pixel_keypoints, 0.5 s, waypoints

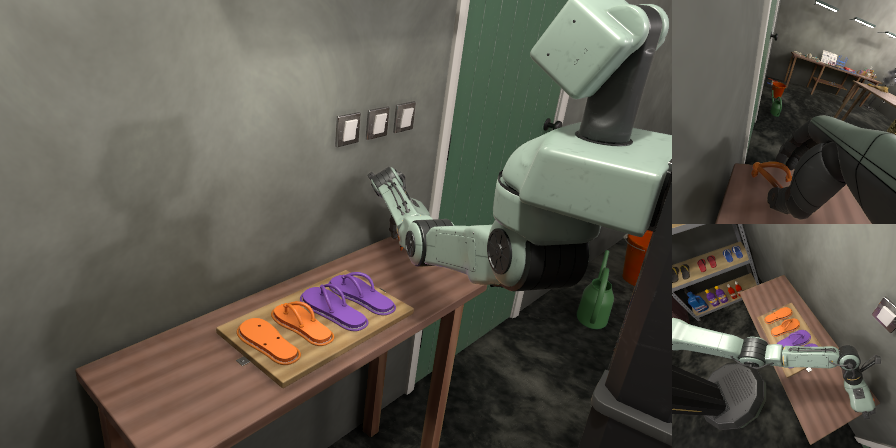R 209 26 1735, -16 73 67, 92 -14 37, 37, tips 19 27 149, 31 81 150, 8 85 150, -13 49 73. Camera 1616, 5 -90 -43

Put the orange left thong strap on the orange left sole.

R577456494561502496573499493t502516497i499492499m500492498r500502495
